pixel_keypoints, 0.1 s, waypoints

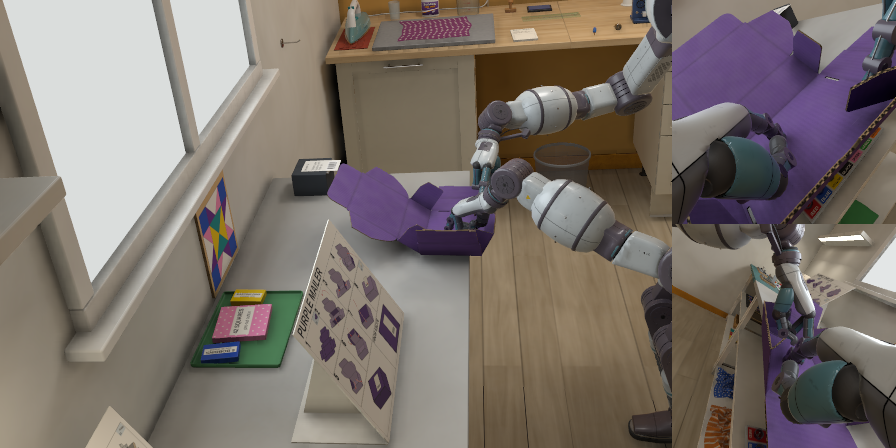R 424 -77 2315, -5 98 19, -47 15 -87, 0, tips 44 96 118, 40 138 149, 7 50 80. L 361 47 2130, 9 86 51, 85 19 -48, 0, tips 45 -96 117, 40 -136 149, 7 -50 80. Base. Camera 1941, -11 -87 -48

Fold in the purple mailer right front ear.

R651401498648462498646463498t500500500i500500500m500500500 L633471504639532502632530502t500500501i498511503m500500500 B500501500
